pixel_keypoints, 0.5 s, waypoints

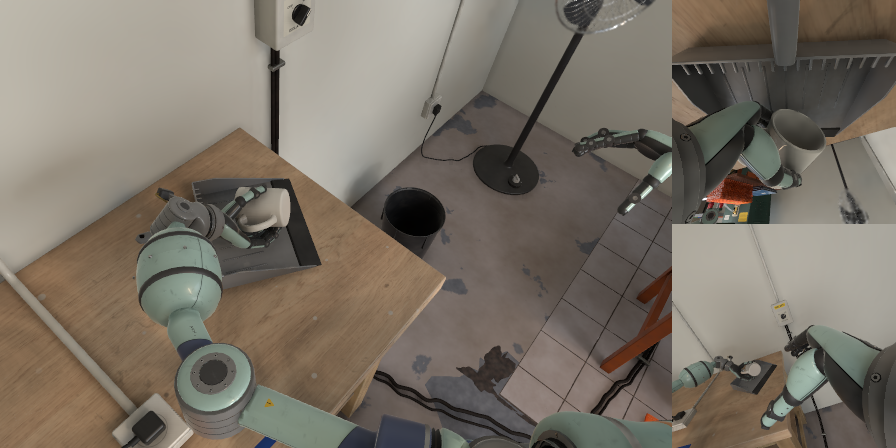R 418 -74 792, -85 48 22, -39 -85 35, 96, tips 15 -12 123, 21 106 124, 4 106 125, -13 107 122. L -143 -34 1016, 66 -53 54, -8 -76 -65, 69, tips 16 -7 124, 21 -91 125, 4 -91 125, -12 -89 122. Camera 889, 10 -59 -80

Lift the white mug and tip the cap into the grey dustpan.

R840369499786474500744384499 L381522500421448503432492490t499463493i499523499m500514499r501507500
